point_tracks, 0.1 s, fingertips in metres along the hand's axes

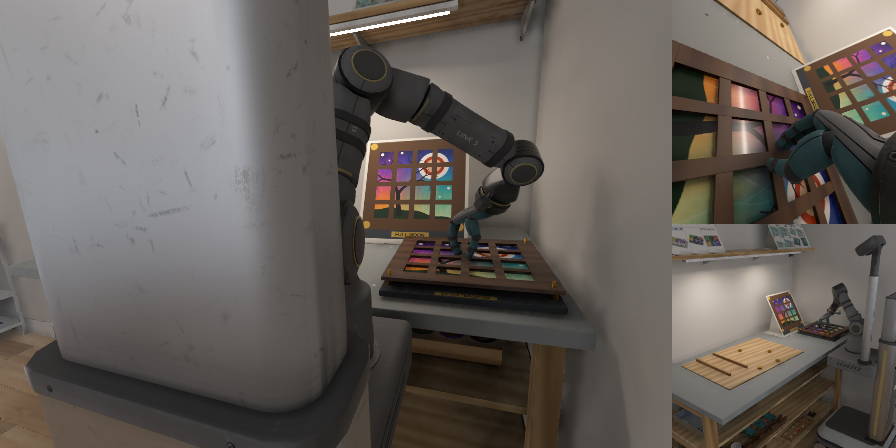R 272 61 710, 4 98 21, -42 -17 89, 20, tips 13 24 104, 16 54 105, 4 59 105. Base. Camera 273, -6 -97 -22
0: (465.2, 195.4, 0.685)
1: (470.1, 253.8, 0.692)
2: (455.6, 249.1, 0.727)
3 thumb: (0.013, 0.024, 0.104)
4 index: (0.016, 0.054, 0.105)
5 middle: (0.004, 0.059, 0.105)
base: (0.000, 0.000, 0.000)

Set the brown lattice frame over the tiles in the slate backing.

0: (465.1, 195.6, 0.685)
1: (470.5, 254.2, 0.690)
2: (455.1, 249.2, 0.728)
3 thumb: (0.012, 0.019, 0.104)
4 index: (0.017, 0.061, 0.105)
5 middle: (0.003, 0.063, 0.104)
